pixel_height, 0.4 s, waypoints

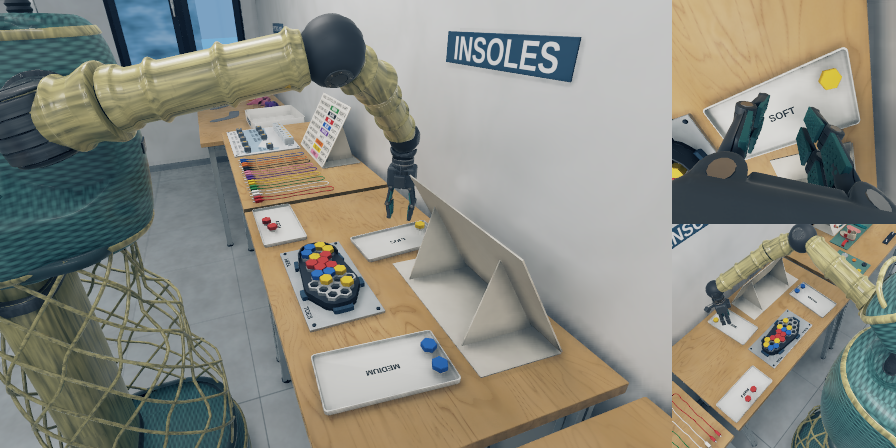R 173 548 1090, -2 100 -1, 95 2 -31, 48. Base. Camera 641, -2 47 88, 100 4 0

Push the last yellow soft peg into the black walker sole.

R419211069500499499500 B500500500
